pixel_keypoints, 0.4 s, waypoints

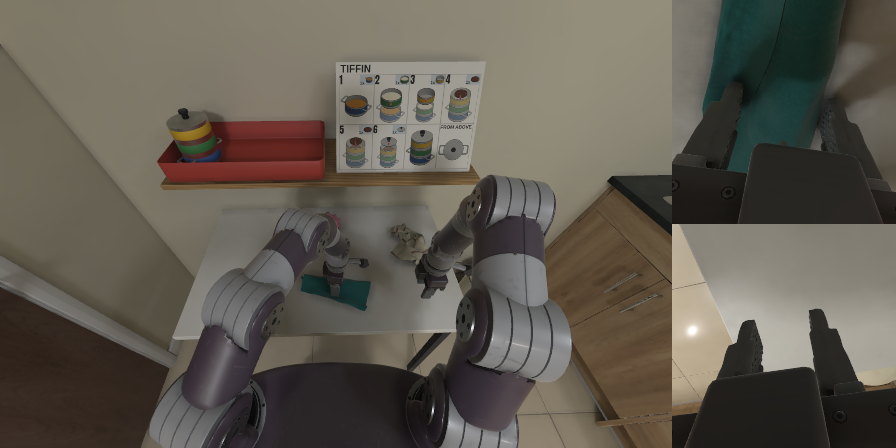R 278 201 786, 1 67 74, 0 -74 67, 40. L 3 216 903, 0 67 74, 16 -73 66, 64. Base. Head 0 48. Camera 833, 0 -67 -74

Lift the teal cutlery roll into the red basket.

L500560502502575498498601505 B500500500
